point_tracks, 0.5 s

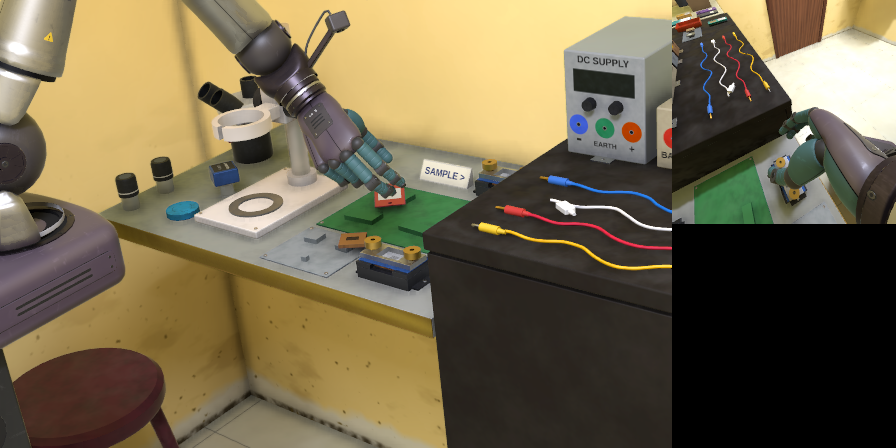R 71 -73 1509, 70 53 48, 12 58 -81, 55, tips 15 12 124, 23 81 125, 6 82 125, -10 41 66, -22 39 60. Camera 742, -13 -90 -41
0: (324.4, 117.6, 1.451)
1: (383.2, 154.1, 1.539)
2: (391.8, 184.0, 1.478)
3: (0.015, 0.012, 0.124)
4: (0.023, 0.081, 0.125)
5: (0.006, 0.082, 0.125)
6: (-0.010, 0.041, 0.066)
7: (-0.022, 0.039, 0.060)

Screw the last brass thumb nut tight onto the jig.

done
